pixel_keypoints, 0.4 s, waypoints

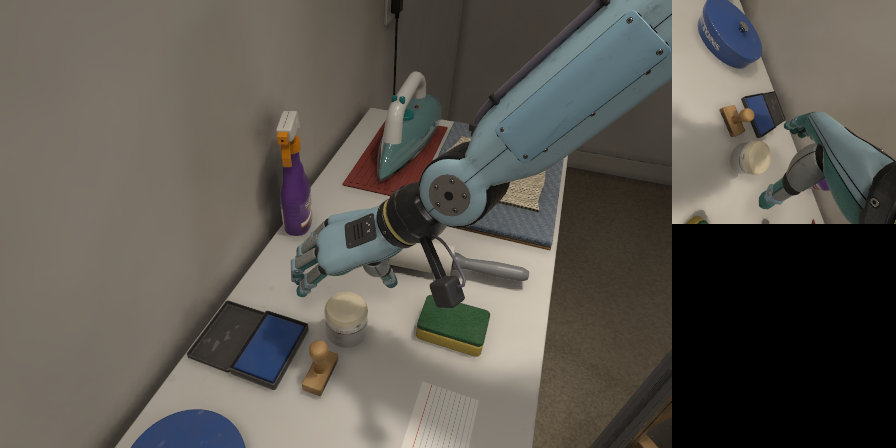R 14 79 668, -2 49 87, -100 5 -5, 96, tips 15 -13 123, 21 106 124, 4 107 125, -13 107 122, -28 104 102. Camera 608, -3 -76 -65

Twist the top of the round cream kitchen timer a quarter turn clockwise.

R513564546544613538473620540t499513501i500487501m500487500r500488499l500491504
